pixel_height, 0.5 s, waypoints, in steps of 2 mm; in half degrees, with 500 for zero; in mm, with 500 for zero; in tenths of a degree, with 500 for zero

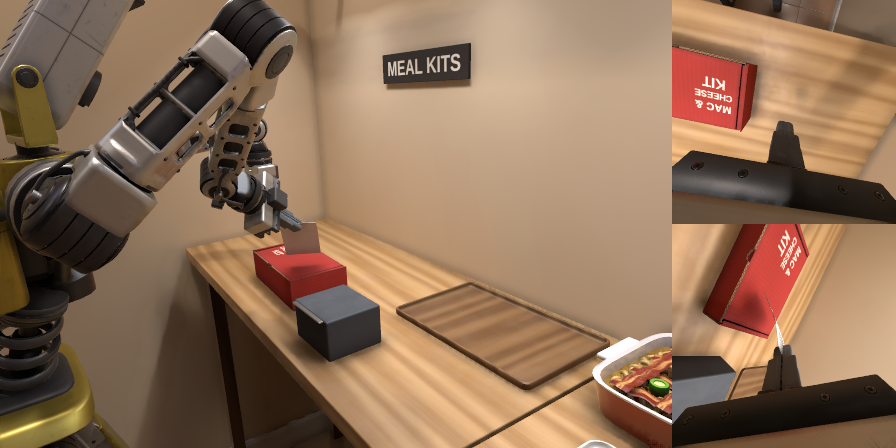R -102 267 934, 51 61 60, 1 -70 71, 0. L -209 304 1225, 0 100 0, -47 0 88, 0. Base. Camera 1311, -2 28 96, 100 7 0

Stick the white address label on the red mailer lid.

R296215519500443501501 L263209503500500500500 B500500500
